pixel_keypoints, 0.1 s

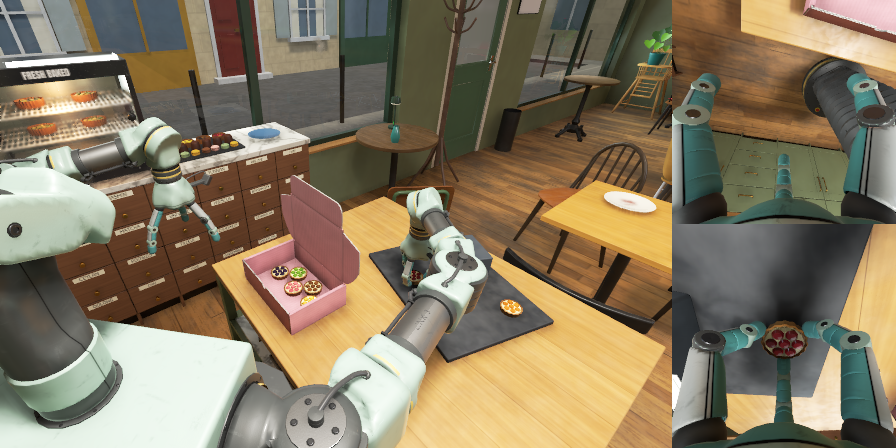R 223 147 977, 2 81 58, -99 -6 12, 47, tips 0 -32 146, 27 16 146, -27 15 146. L -376 23 851, 0 84 54, 98 9 -15, 142, tips 0 82 147, 71 -41 147, -71 -41 147. Base. Camera 687, 0 -84 -54

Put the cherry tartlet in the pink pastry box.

R581518465585571469566569467t500504499i494497498m506497498 L336448500
